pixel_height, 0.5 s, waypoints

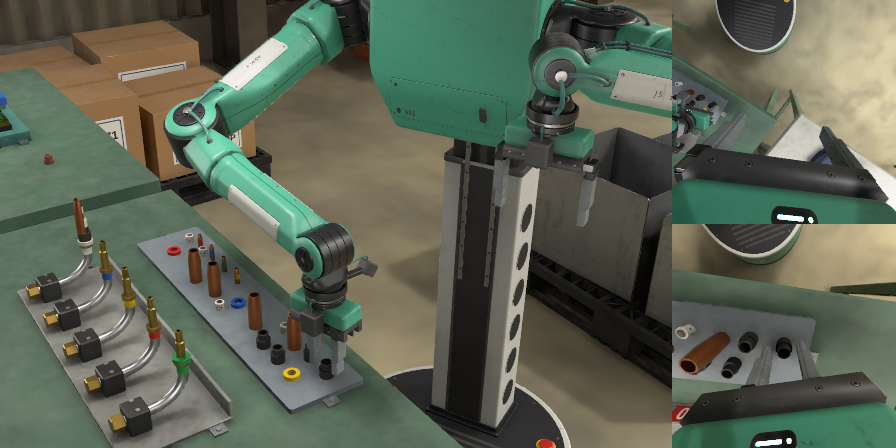R -23 854 1125, 0 100 0, 78 0 -63, 36. L 287 553 1085, 0 100 0, 85 0 -52, 110. Base. Camera 884, 0 47 88, 100 1 0

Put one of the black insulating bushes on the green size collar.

R325367015 L540205331500500500500 B500500500
